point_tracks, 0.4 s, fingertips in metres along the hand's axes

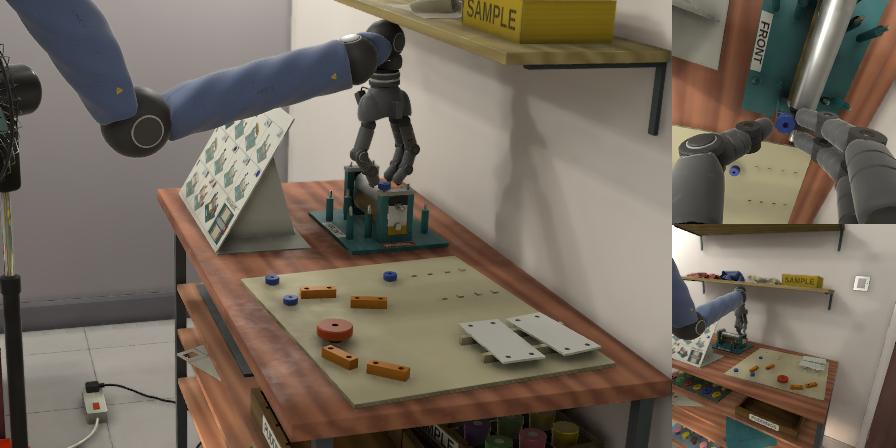R 94 -98 2146, 1 95 33, 84 -18 50, 24, tips 0 -24 177, 15 22 178, -15 23 178. Base. Camera 1464, 4 -95 -30
0: (383.2, 113.6, 2.107)
1: (373.7, 175.1, 2.135)
2: (392.1, 171.5, 2.157)
3 thumb: (0.000, -0.024, 0.177)
4 index: (0.015, 0.022, 0.178)
5 middle: (-0.015, 0.023, 0.178)
base: (0.000, 0.000, 0.000)

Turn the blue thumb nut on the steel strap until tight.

0: (386.6, 114.0, 2.103)
1: (383.0, 176.8, 2.124)
2: (385.4, 170.1, 2.165)
4 index: (0.015, 0.023, 0.178)
